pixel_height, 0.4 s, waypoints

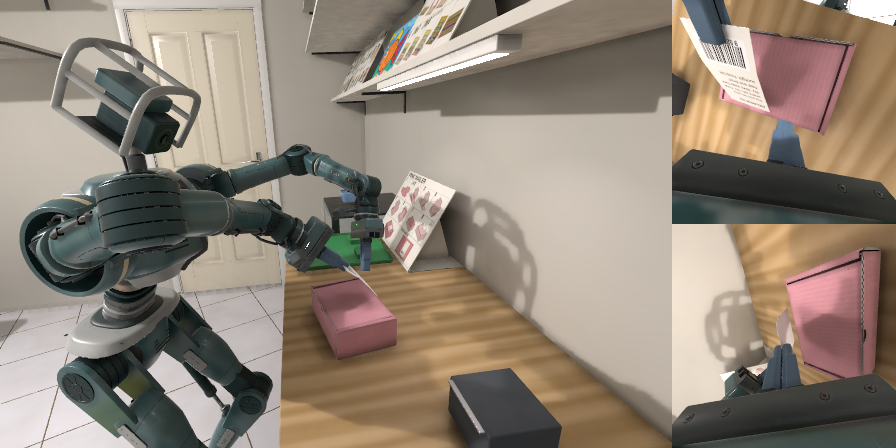R -1 321 707, 73 64 24, -61 77 -18, 0. L 59 373 801, -7 92 -38, -32 34 88, 0. Base. Camera 500, -1 30 95, 100 5 0

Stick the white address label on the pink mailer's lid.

R338277144499501500500 L365270122 B500500500
